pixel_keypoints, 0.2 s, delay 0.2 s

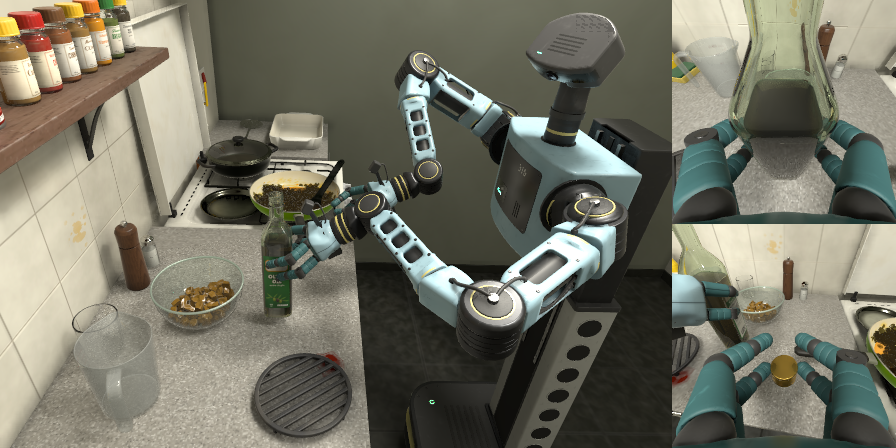R 11 -25 1044, -92 38 6, -16 -53 83, 22, tips 19 -19 131, 19 19 131, -19 22 132, -19 -22 131. L -118 72 913, -89 42 19, -6 -52 85, 54, tips 19 35 130, 19 -35 131, -19 -35 131, -19 35 131. Camera 713, 4 -85 -53

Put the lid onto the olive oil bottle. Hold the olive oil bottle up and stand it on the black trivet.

R553390522516435498509426489t500500500i500500500m500486496r500514496 L524488536479503551472523569t500467489i500549476m500549476r500450477
